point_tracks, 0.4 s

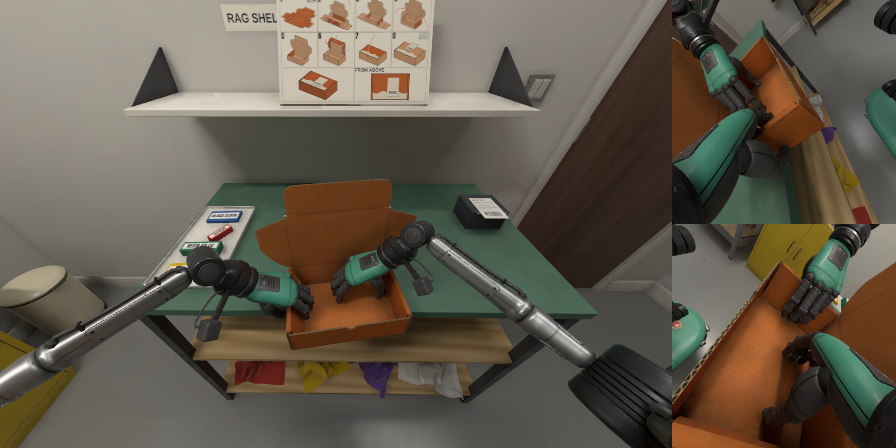R 55 178 551, -1 75 66, -100 3 -6, 81, tips 15 -2 124, 21 94 125, 4 93 125, -12 95 122, -27 95 107. L -114 210 510, -1 73 68, -99 11 -13, 24, tips 17 -52 117, 21 -91 126, 4 -92 126, -13 -91 121, -27 -90 109. Base. Head 0 33. Camera 1322, 0 -78 -63
0: (362.0, 265.1, 0.472)
1: (377.8, 294.4, 0.554)
2: (337.1, 296.5, 0.548)
3: (0.015, -0.002, 0.124)
4: (0.021, 0.094, 0.125)
5: (0.004, 0.093, 0.125)
6: (-0.012, 0.095, 0.122)
7: (-0.027, 0.095, 0.107)
10: (275.8, 286.8, 0.428)
11: (275.1, 316.8, 0.507)
12: (294.8, 313.6, 0.513)
13: (0.017, -0.052, 0.117)
14: (0.021, -0.091, 0.126)
15: (0.004, -0.092, 0.126)
16: (-0.013, -0.091, 0.121)
17: (-0.027, -0.090, 0.109)
base: (0.000, 0.000, 0.000)
head: (0.000, 0.574)

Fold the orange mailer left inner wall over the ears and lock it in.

0: (362.4, 269.6, 0.482)
1: (377.0, 298.3, 0.564)
2: (338.0, 300.2, 0.558)
3: (0.015, 0.000, 0.124)
4: (0.020, 0.093, 0.125)
5: (0.004, 0.094, 0.125)
7: (-0.028, 0.096, 0.107)
10: (274.7, 286.5, 0.432)
11: (278.9, 315.8, 0.511)
12: (288.5, 314.2, 0.514)
13: (0.019, -0.068, 0.108)
14: (0.020, -0.065, 0.124)
15: (0.004, -0.080, 0.124)
16: (-0.013, -0.082, 0.121)
17: (-0.027, -0.088, 0.110)
base: (0.000, 0.000, 0.001)
